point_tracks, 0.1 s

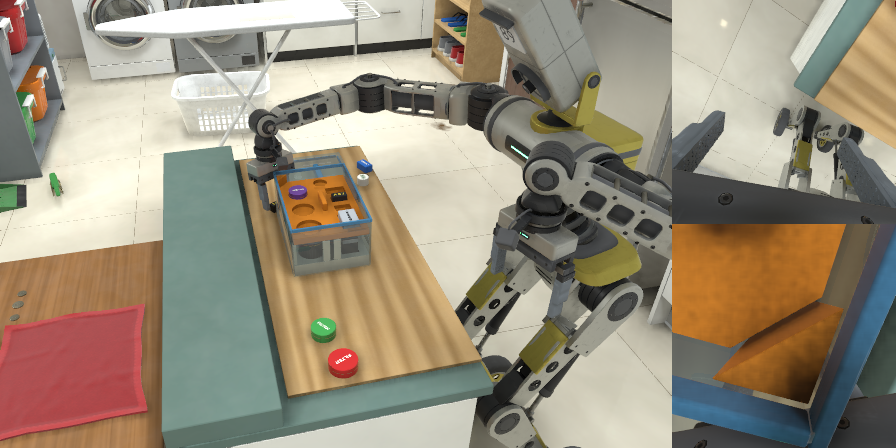R -152 -60 1569, 10 87 49, -75 39 -54, 54. L 293 97 950, 2 83 56, -51 -48 71, 110. Base. Camera 871, -2 -83 -56
0: (268.5, 156.6, 1.511)
1: (287.0, 194.4, 1.589)
2: (263.8, 205.1, 1.549)
10: (537.2, 221.2, 0.882)
11: (494.7, 263.4, 0.996)
12: (556.5, 309.4, 0.903)
base: (0.000, 0.000, 0.000)

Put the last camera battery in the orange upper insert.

0: (268.5, 156.5, 1.511)
1: (282.1, 196.6, 1.581)
2: (268.9, 202.7, 1.558)
